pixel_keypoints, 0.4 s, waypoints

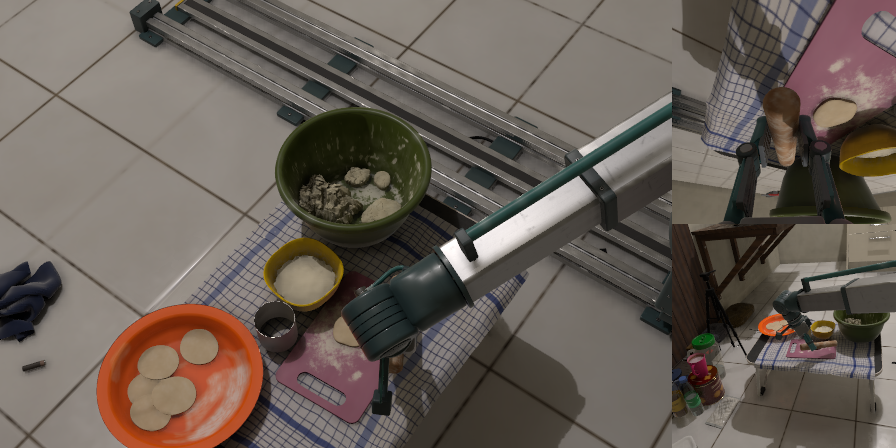R 84 165 1212, 15 22 96, -99 -2 15, 26. Camera 1448, -6 -56 -82

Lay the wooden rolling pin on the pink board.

R523691496550696495537688495
